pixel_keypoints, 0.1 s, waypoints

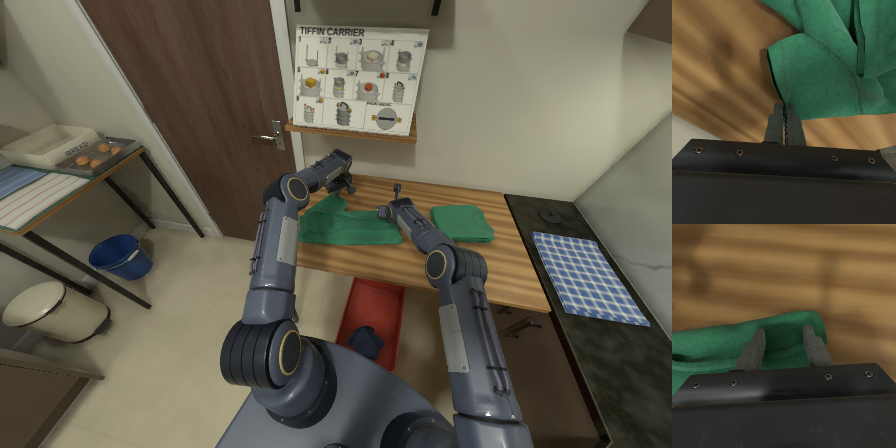R 219 -45 965, 2 2 100, 100 2 -2, 46. L 2 -136 1002, -6 39 92, -87 43 -24, 2. Base. Head 29 49. Camera 718, 0 -66 -75

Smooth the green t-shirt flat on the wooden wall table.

R556482504542484504557484503 L501430500498454502501453499 B500500500 E501500
